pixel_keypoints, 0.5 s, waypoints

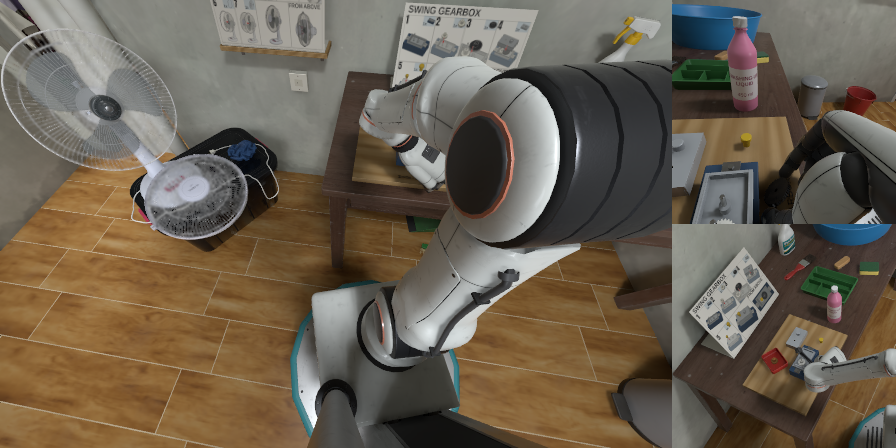R 284 -159 725, 25 10 96, 83 49 -26, 25, tips 21 34 177, 21 99 178, 9 62 105, -14 57 94, -30 55 85. Camera 1307, 0 -51 -86

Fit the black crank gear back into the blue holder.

R600397504589417500596422508t501510498i501487498m500499495r500500496l500500496
